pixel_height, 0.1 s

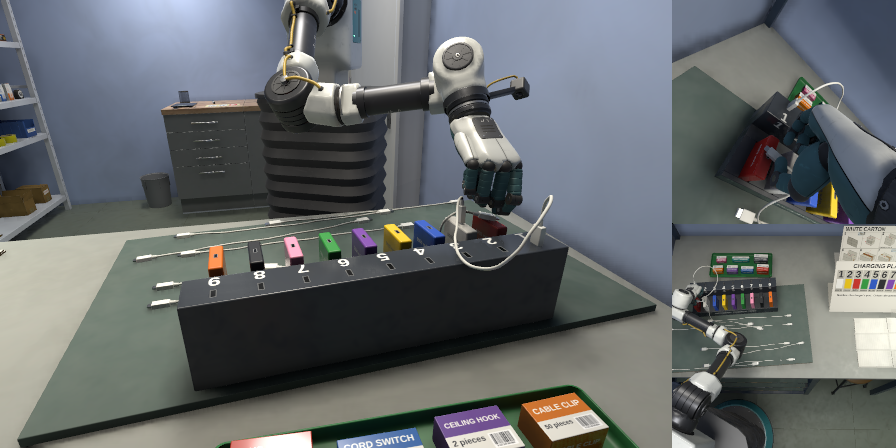R 218 214 541, -4 100 -1, 25 0 -97, 8, tips 18 30 107, 18 63 108, 6 43 74, -10 40 66, -21 39 60. Base. Camera 347, -1 39 92, 100 2 0

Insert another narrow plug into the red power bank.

R486210136499500504501t500500500i500500500m500500500l500500500
